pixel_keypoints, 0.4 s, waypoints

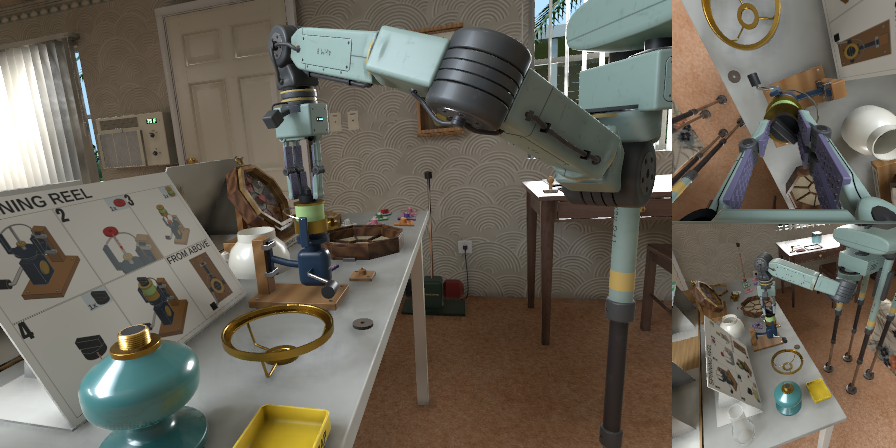R -52 -65 783, 8 98 20, -80 -5 59, 34. Camera 306, -8 -98 -20

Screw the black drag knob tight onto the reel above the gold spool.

R465347501470449490473444510
